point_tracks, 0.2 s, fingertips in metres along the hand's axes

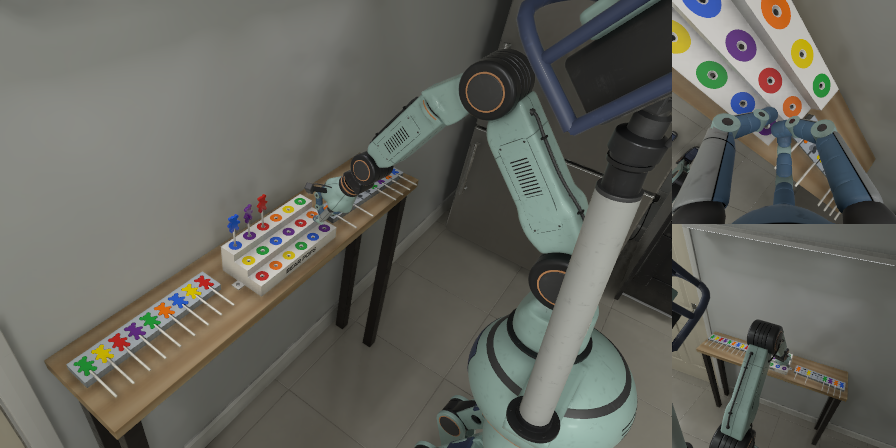R -43 -30 1320, -50 40 77, 32 -74 59, 12, tips 0 -17 146, -6 -4 134, -15 9 146. Base. Camera 908, 9 -77 -64
0: (341.7, 191.2, 1.227)
1: (316.5, 216.2, 1.310)
2: (320.7, 207.4, 1.329)
3 thumb: (0.000, -0.017, 0.146)
4 index: (-0.006, -0.004, 0.134)
5 middle: (-0.015, 0.009, 0.146)
base: (0.000, 0.000, 0.000)

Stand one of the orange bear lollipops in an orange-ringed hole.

0: (345.2, 181.7, 1.264)
1: (328.1, 214.2, 1.343)
2: (331.6, 206.5, 1.364)
3 thumb: (0.000, -0.016, 0.146)
